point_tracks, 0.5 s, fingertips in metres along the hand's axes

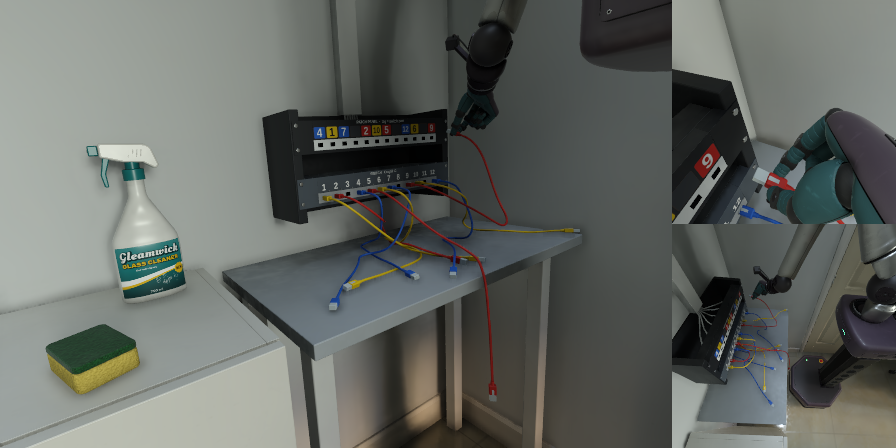R 308 -238 904, -35 69 64, 77 -17 61, 2, tips 14 34 124, 16 56 125, 6 45 62, -10 43 56, -22 42 51. Base. Camera 1031, -8 -98 -20
0: (485.7, 85.3, 0.827)
1: (453.9, 129.4, 0.897)
2: (458.7, 129.3, 0.910)
3 thumb: (0.014, 0.034, 0.124)
4 index: (0.016, 0.056, 0.125)
5 middle: (0.006, 0.045, 0.062)
6 ring: (-0.010, 0.043, 0.056)
7 little: (-0.022, 0.042, 0.051)
base: (0.000, 0.000, 0.000)

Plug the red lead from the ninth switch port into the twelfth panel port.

0: (461.1, 80.9, 0.860)
1: (441.8, 129.5, 0.914)
2: (446.0, 129.1, 0.926)
3 thumb: (0.019, 0.046, 0.120)
4 index: (0.018, 0.045, 0.120)
6 ring: (-0.011, 0.043, 0.055)
7 little: (-0.022, 0.041, 0.051)
